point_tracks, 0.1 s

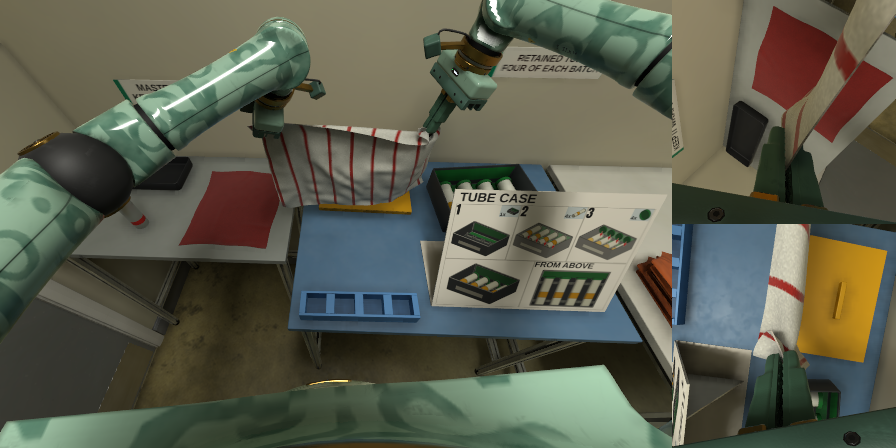R 193 -200 558, -27 55 79, -32 -83 46, 2. L -160 -195 574, -40 21 89, 7 98 -20, 2. Base. Camera 679, 0 -58 -81
0: (469.7, 64.4, 0.463)
1: (433.3, 127.6, 0.553)
2: (428.1, 120.4, 0.563)
10: (268.9, 93.0, 0.468)
11: (258.1, 134.1, 0.572)
12: (257.9, 124.5, 0.577)
base: (0.000, 0.000, 0.000)

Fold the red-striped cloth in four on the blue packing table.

0: (465.1, 74.7, 0.471)
1: (431.0, 135.3, 0.562)
2: (426.6, 128.7, 0.572)
10: (270.1, 103.0, 0.476)
11: (259.2, 141.3, 0.581)
12: (259.1, 132.5, 0.585)
